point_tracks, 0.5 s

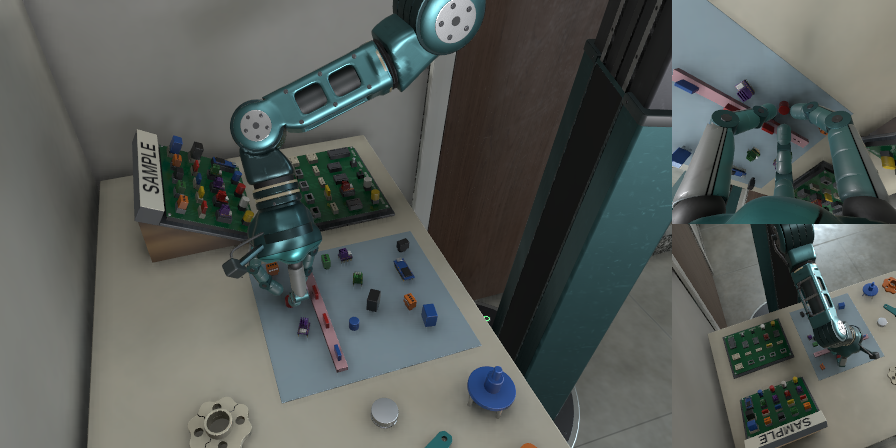R -69 94 749, 0 74 67, -39 -62 68, 21, tips 0 -19 152, 16 9 153, -17 10 153. Base. Camera 1370, 0 -74 -67
0: (282.6, 227.1, 0.669)
1: (293.3, 296.8, 0.735)
2: (284.2, 277.2, 0.763)
3: (0.000, -0.019, 0.152)
4: (0.016, 0.009, 0.153)
5: (-0.017, 0.010, 0.153)
base: (0.000, 0.000, 0.000)

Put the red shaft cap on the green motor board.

0: (282.8, 238.3, 0.681)
1: (293.1, 305.8, 0.748)
2: (284.2, 286.2, 0.776)
3: (0.000, -0.019, 0.153)
5: (-0.016, 0.009, 0.153)
